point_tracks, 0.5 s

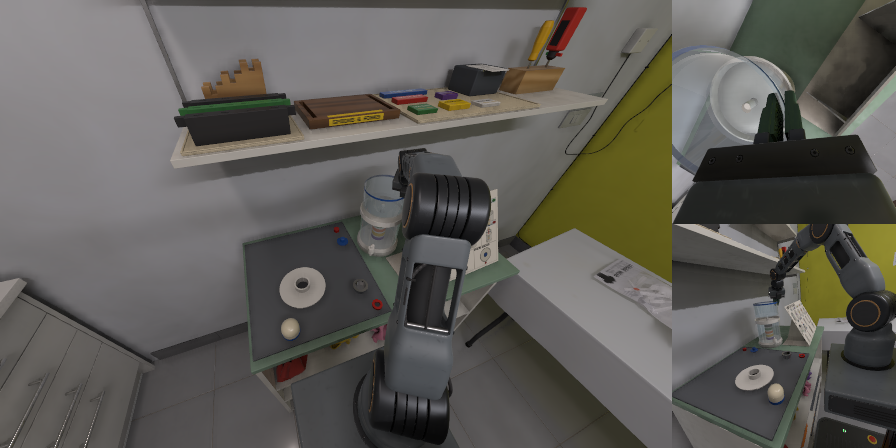R 252 -108 789, 22 33 92, 90 30 -32, 7. Base. Camera 745, 0 -73 -68
0: (409.4, 174.5, 0.679)
1: (402.6, 191.5, 0.794)
2: (410.2, 193.5, 0.785)
base: (0.000, 0.000, 0.000)

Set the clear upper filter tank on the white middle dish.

0: (406.9, 184.1, 0.701)
1: (401.4, 199.5, 0.814)
2: (406.9, 201.0, 0.808)
